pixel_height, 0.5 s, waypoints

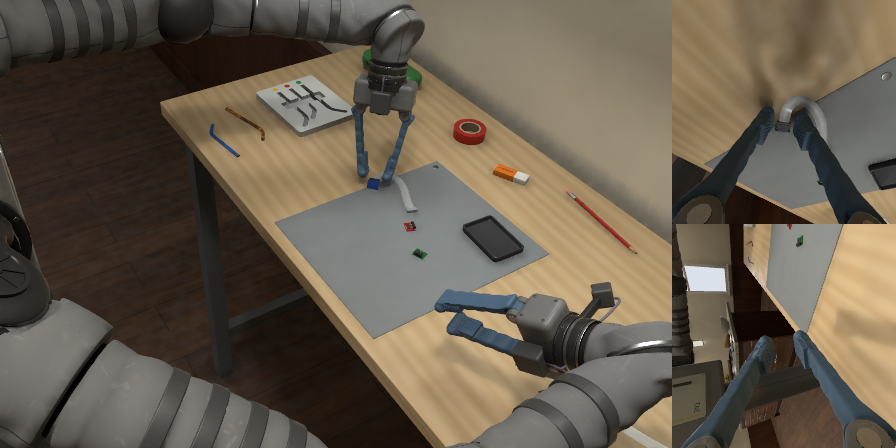R 170 701 637, -66 41 63, 45 89 -11, 26. L 90 776 1040, -6 97 -24, 97 0 -26, 26. Camera 799, 2 66 75, 100 -3 0

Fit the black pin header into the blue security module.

R454312098500500500500 L375172016500500500483
